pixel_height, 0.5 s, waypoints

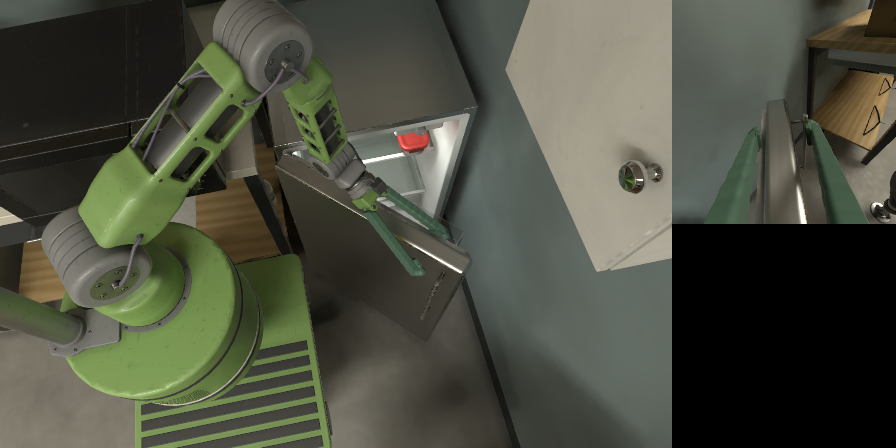R 145 1034 399, 67 57 -48, -58 0 -81, 86. Camera 1347, -6 91 42, 100 7 0

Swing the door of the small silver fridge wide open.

R403279314500524500478
